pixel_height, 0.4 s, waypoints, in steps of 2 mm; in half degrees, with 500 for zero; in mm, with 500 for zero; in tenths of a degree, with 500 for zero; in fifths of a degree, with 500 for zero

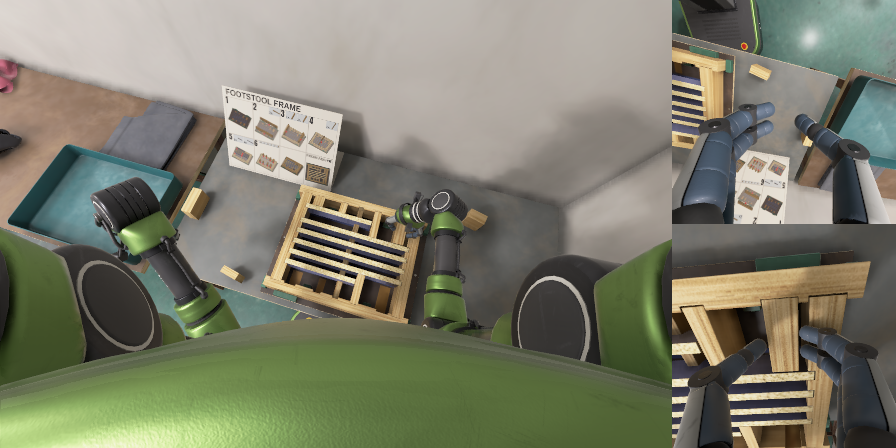R 220 903 328, -1 100 0, 96 0 -28, 37, tips 0 -29 145, 12 25 146, -12 25 146. L -419 665 216, 0 100 0, -99 0 15, 22, tips 0 21 146, 12 -18 146, -12 -19 147. Base. Head 0 69. Camera 1778, 0 93 36, 100 0 0

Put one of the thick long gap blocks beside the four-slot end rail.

R402228444500500500505t500500499i500505501m500504500 L161239557500500500499t500500500i500500500m500500500 B500500500
